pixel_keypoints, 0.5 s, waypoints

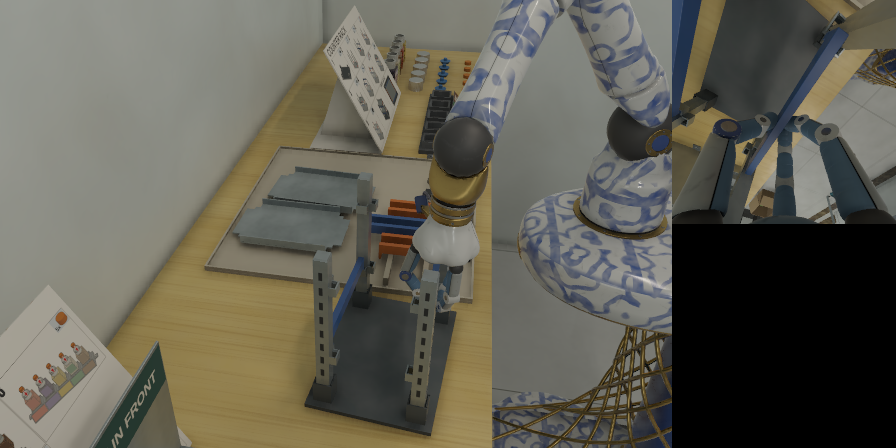R 147 114 935, -5 84 54, 97 17 -17, 4, tips 0 -16 146, 5 4 146, -5 4 146. Base. Camera 749, 0 -84 -55

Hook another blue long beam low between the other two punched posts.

R614526508590621510614629506t500521489i477486480m524485480 B500499500
